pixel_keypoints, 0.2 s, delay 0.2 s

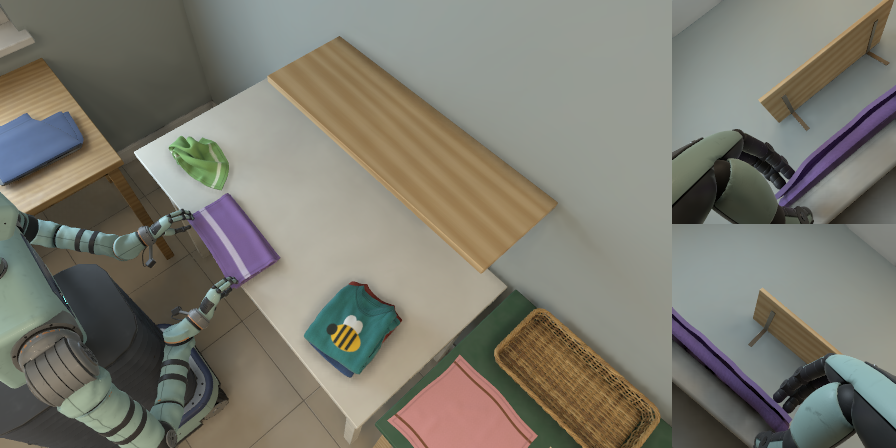R -309 181 1370, 55 -33 77, 39 -72 -58, 30, tips 13 18 104, 18 61 105, 3 60 105. L -466 -5 1478, 77 -10 63, -39 72 58, 29, tips 13 -19 104, 18 -60 105, 4 -60 105. Base. Camera 1276, 0 -51 -86

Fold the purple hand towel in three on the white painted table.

R364618499394596497397584501t500506500i500495500m500495500 L315502498352502497355490501t500495500i500505500m500505500 B500500500
